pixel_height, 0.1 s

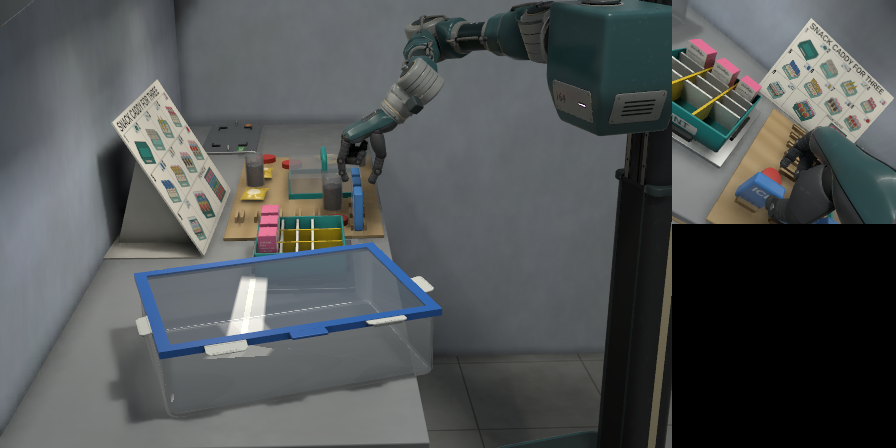R 36 528 1788, -10 100 -1, -99 -10 -2, 23, tips 15 20 124, 15 73 126, 6 43 75, -10 41 66, -21 40 59. Base. Camera 644, -1 33 94, 100 2 0

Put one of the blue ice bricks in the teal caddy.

R358181104501500500491t500506500i500494500m500500500r500500500l500500500 B500500500
